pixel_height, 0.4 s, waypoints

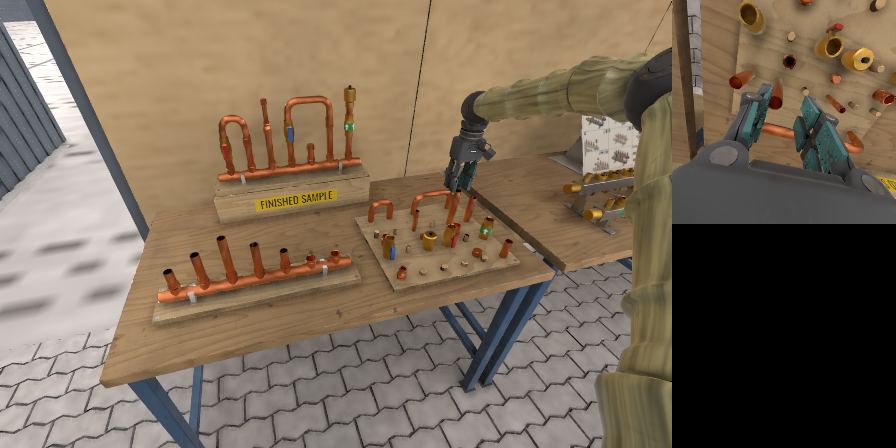R 384 482 856, -1 100 0, -96 -1 -27, 39. Base. Head -14 37. Camera 649, 0 60 80, 100 0 0

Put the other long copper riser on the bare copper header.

R459182161500500499500 B500500500 E500500
